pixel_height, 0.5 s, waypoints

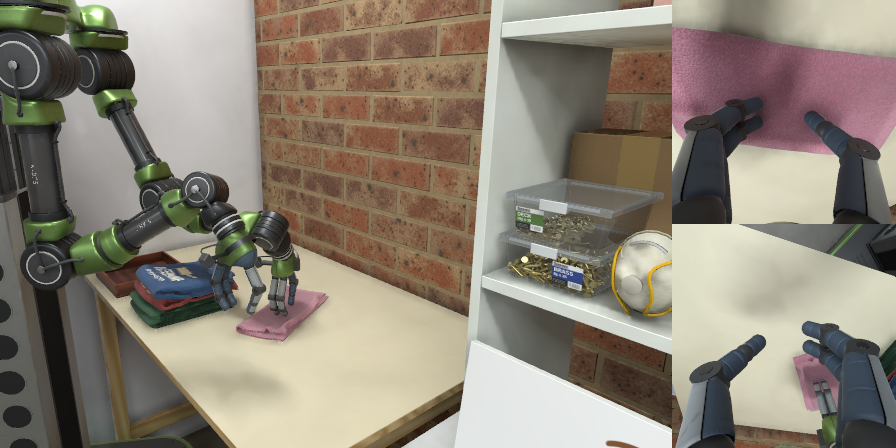R -196 425 926, 0 100 0, -85 0 52, 40, tips 0 -29 145, 12 28 147, -12 28 146. L -135 560 1212, 0 100 0, 33 0 94, 46, tips 0 32 146, 12 -31 147, -12 -31 146. Base. Camera 587, 0 27 96, 100 0 0

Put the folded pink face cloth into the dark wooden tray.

R239303161500500500501t500500500i500500500m500500500 L285306019t500500499i500500500m500500500 B500500500
